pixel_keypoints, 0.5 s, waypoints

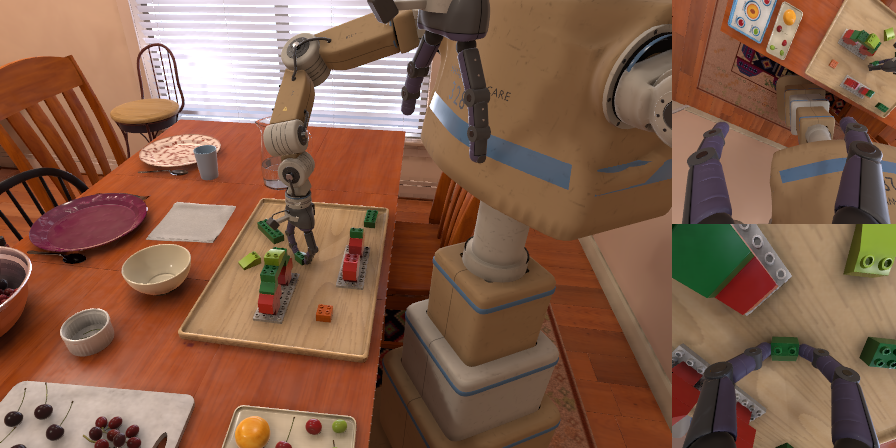R -84 76 1107, 1 84 55, -63 -42 65, 29, tips 0 -22 146, 0 23 147. L 116 -112 502, 1 84 55, -34 -51 79, 126, tips 0 75 146, 0 -74 147. Base. Camera 695, -1 -84 -55

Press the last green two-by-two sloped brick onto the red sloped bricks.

R463479496468545502462536491t500528486i500459478 L615173500 B500500500
